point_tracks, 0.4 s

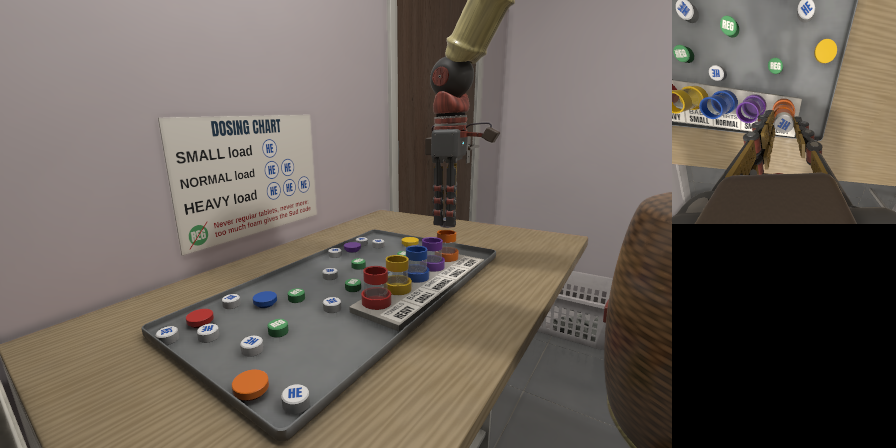R 241 -21 790, 5 96 26, 52 -25 82, 30. Camera 316, -5 -96 -26
0: (448.2, 157.2, 0.759)
1: (443.2, 216.0, 0.769)
2: (449.5, 210.7, 0.810)

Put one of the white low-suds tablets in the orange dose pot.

0: (448.3, 158.2, 0.759)
1: (443.9, 216.7, 0.772)
2: (449.5, 211.9, 0.809)
